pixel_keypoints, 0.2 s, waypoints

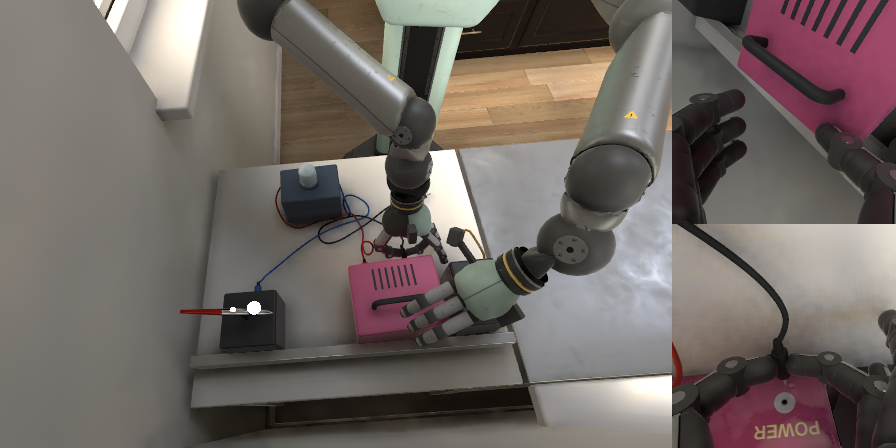R 146 66 733, 11 69 71, 99 -13 -3, 5, tips 0 -14 129, 23 77 145, 0 9 131, -23 77 145. L 150 151 550, -57 55 61, 70 -6 71, 54, tips 0 34 144, 23 -38 146, 0 -38 147, -23 -38 147. Base. Camera 1470, -6 -47 -88

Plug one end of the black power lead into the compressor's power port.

R569485498562545499571544500t500509494i500500500m500484489r500500500 L652593516602632519576652503t500512502i500500500m500500500r500499500 B500500500
